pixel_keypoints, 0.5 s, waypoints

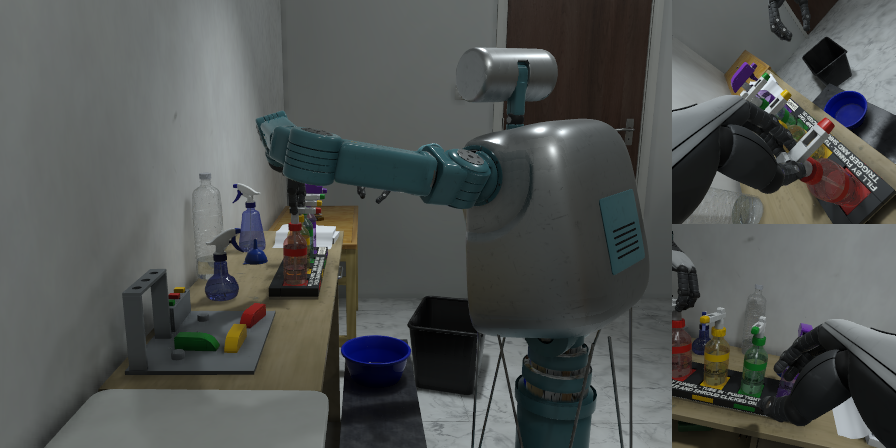R 101 -80 1675, -41 86 -31, -91 -38 16, 32, tips 15 24 124, 21 70 125, 4 71 125. L -100 -39 1423, 1 98 22, -18 21 -96, 12, tips 18 -33 124, 24 -62 126, 6 -59 125. Base. Camera 1225, -2 -98 -21

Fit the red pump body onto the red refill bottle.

R550405500t500500500i500500500m500500500 L457401500455478493460472506t501512499i500487500m499488500 B500500500
